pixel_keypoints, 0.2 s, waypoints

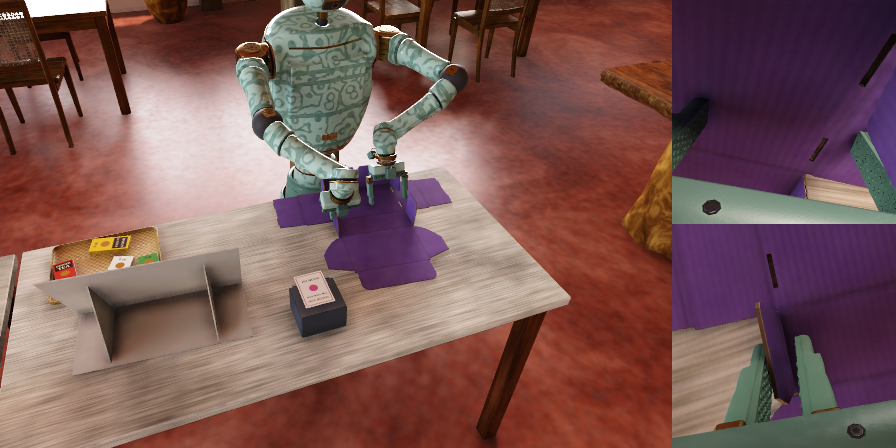R 3 -28 1549, -9 44 89, 97 -16 18, 18. L 175 -89 1694, 8 92 38, 95 -18 24, 109. Base. Camera 1020, 1 -77 -63

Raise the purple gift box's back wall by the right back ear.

R504457500497486501503485499 L549410501570455502532467500 B500500500
